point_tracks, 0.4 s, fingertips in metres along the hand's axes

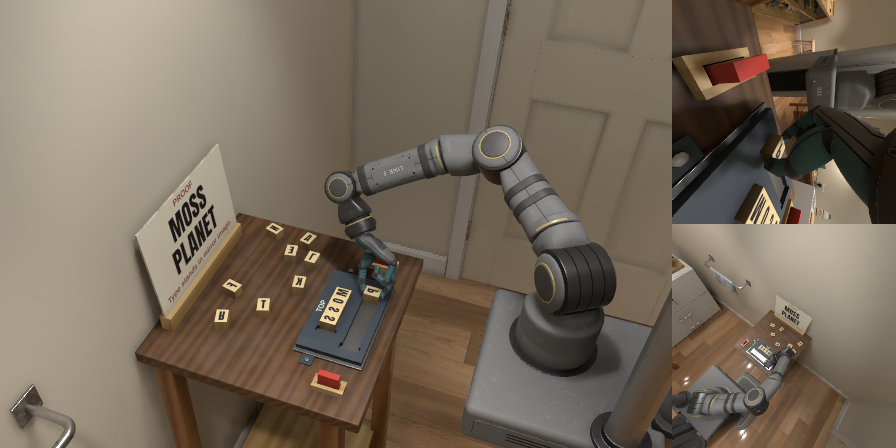R 76 133 1355, -23 97 13, 94 25 -24, 17, tips 13 18 104, 13 57 105, 6 38 53. Base. Camera 1021, 1 -75 -66
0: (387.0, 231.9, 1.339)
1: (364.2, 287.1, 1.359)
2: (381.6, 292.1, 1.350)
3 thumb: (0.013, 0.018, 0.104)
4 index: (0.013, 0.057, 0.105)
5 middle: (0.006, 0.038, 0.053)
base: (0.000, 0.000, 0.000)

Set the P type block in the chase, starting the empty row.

0: (385.8, 232.1, 1.343)
1: (367.4, 288.5, 1.361)
2: (378.1, 291.4, 1.355)
3 thumb: (0.013, 0.020, 0.104)
4 index: (0.013, 0.056, 0.105)
